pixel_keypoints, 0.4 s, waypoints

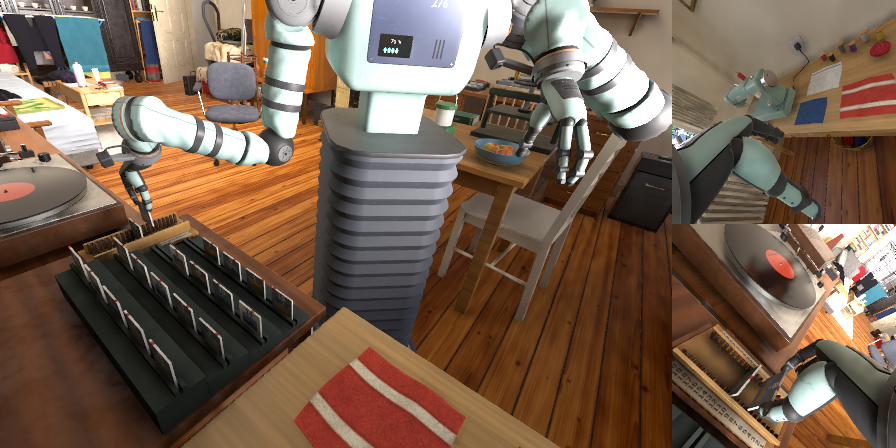R -411 -44 707, 5 89 45, -77 -25 59, 30, tips 13 11 105, 13 69 105, 5 38 53. L 300 -89 488, -8 85 53, -13 -53 84, 81, tips 13 10 103, 18 -89 104, 3 -90 105. Base. Camera 1217, 7 -85 -52

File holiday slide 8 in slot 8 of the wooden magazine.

R289392512311477517304472504t501509499i501492499m500500500 L740275500682390500727429500 B500500500
